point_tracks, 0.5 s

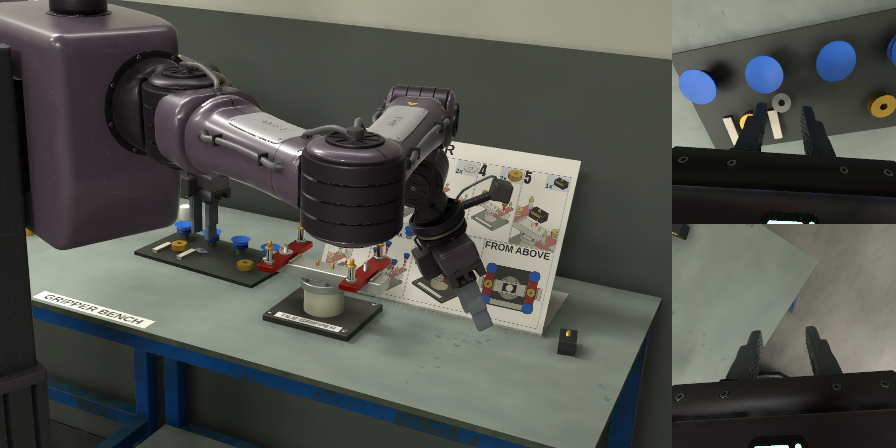R 181 113 1245, 39 83 39, 18 34 -92, 44. L -254 10 1844, -3 94 35, 69 27 -67, 35. Base. Camera 714, 3 -94 -35
0: (442.6, 233.0, 1.198)
1: (466.8, 299.6, 1.274)
2: (482.6, 320.7, 1.215)
10: (201.8, 168.2, 1.803)
11: (211.6, 231.9, 1.826)
12: (194.6, 224.2, 1.863)
base: (0.000, 0.000, 0.000)

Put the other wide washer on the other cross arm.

0: (442.9, 233.1, 1.198)
1: (467.1, 299.7, 1.275)
2: (482.8, 320.8, 1.215)
10: (204.7, 188.4, 1.811)
11: (214.1, 251.7, 1.834)
12: (197.4, 243.4, 1.871)
